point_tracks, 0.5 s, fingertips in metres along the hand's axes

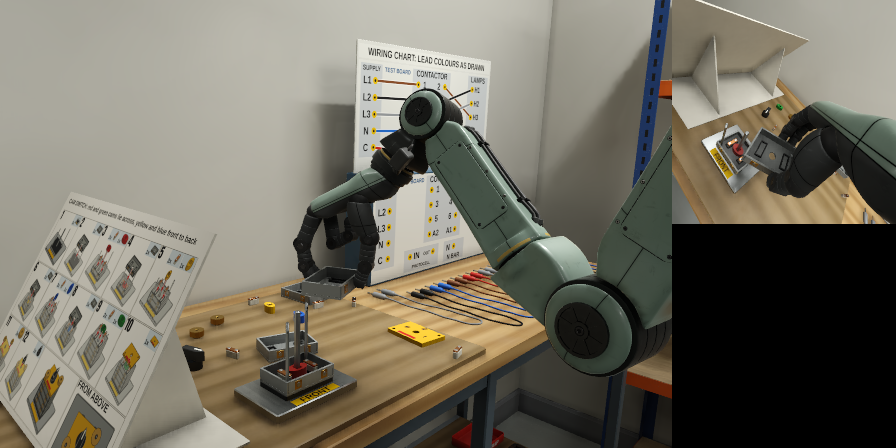R 0 74 814, -5 99 11, -92 -9 38, 55, tips 19 19 149, 31 93 150, 8 94 149, -13 52 67. Base. Camera 399, 2 -98 -19
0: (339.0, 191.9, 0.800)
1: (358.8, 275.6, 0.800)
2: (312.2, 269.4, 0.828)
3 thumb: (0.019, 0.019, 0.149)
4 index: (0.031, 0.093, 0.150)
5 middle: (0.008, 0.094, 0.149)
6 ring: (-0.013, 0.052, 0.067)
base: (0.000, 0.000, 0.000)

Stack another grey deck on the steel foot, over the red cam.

0: (314.4, 182.5, 0.755)
1: (323.5, 272.0, 0.749)
2: (293.8, 263.7, 0.790)
3 thumb: (0.021, 0.035, 0.147)
4 index: (0.030, 0.084, 0.149)
5 middle: (0.008, 0.088, 0.148)
